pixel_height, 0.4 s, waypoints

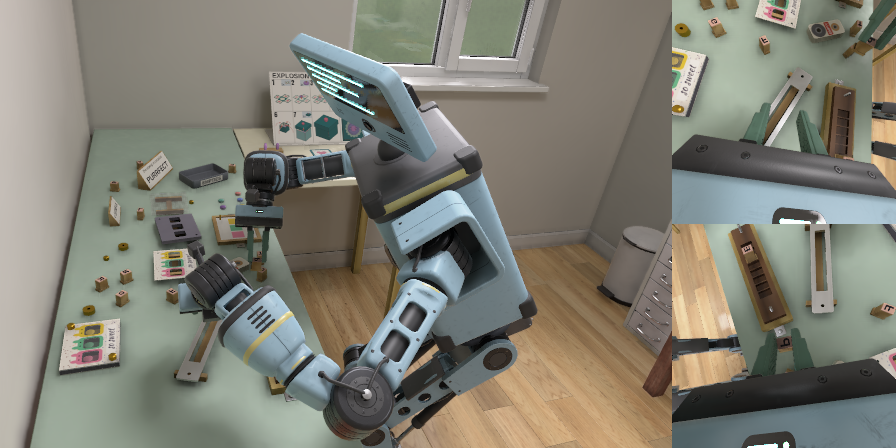R -119 698 1064, 6 79 -61, -99 -2 -12, 21. L -194 694 861, -19 77 61, 95 0 30, 38. Base. Camera 803, 5 48 87, 100 -10 0

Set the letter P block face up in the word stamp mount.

R266284106500482491494 L206306109500500500500 B500500500
